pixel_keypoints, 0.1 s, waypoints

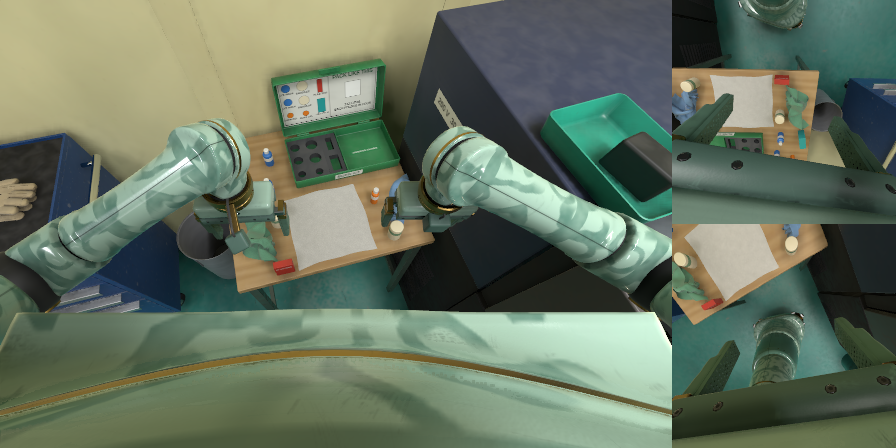R 150 -8 558, 0 29 96, 100 0 0, 110. L -152 11 551, 0 45 89, -100 5 -3, 110. Base. Head 0 63. Camera 991, 0 -45 -89

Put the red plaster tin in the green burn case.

R601452496545492497616491496 L395454495380508498452506494 E500499
